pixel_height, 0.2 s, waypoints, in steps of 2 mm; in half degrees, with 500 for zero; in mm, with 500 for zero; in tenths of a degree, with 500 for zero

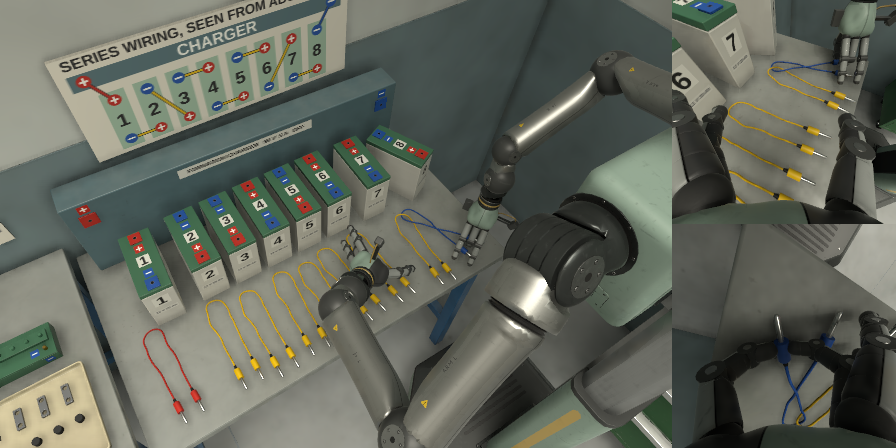R 420 1174 767, -9 98 -16, -46 -18 -87, 9, tips 0 -16 128, 23 87 141, 0 11 130, -23 89 139. L 144 1040 633, 41 53 74, 85 7 -52, 126, tips 0 76 145, 23 -103 129, 0 -74 147, -23 -103 129. Base. Camera 1918, 2 82 57, 100 -2 0

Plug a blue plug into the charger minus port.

R472228404500500500491t500508496i500491505m500486492r500489505 L382253439500500500500t500500500i500500499r500500499 B500499500
